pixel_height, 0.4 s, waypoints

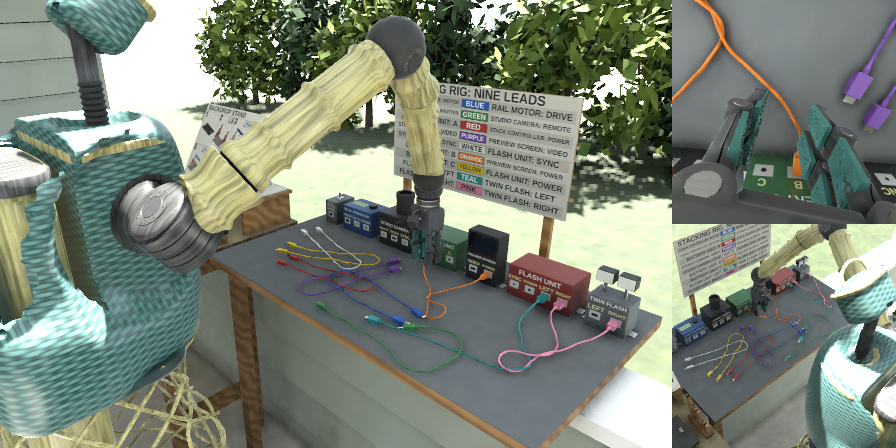R 238 666 1368, 0 100 -1, -51 1 86, 42. Base. Camera 739, -1 38 92, 100 2 0

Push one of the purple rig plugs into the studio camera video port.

R388245061500506500500 B500500500
